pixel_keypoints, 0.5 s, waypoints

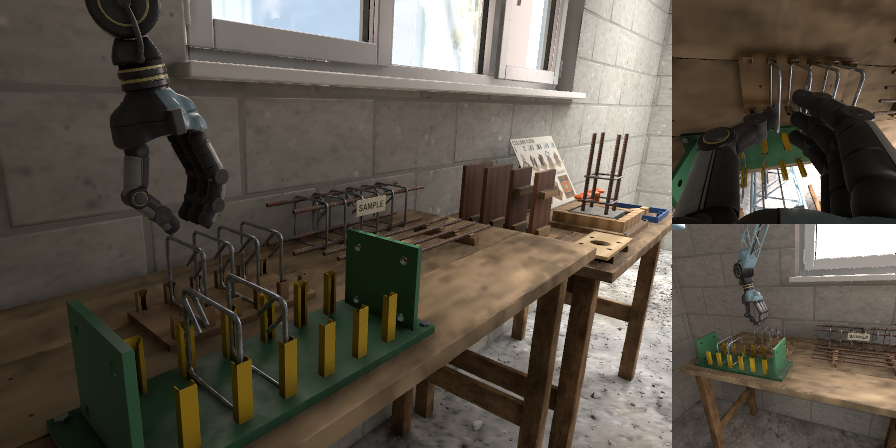R -223 -15 670, 13 91 39, 69 -37 63, 16, tips 0 -21 176, 30 18 179, 0 19 178, -30 18 178. Camera 318, 2 -97 -25

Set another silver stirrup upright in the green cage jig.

R324372503336499506355487502t500500500i500500500m500500500r500500500
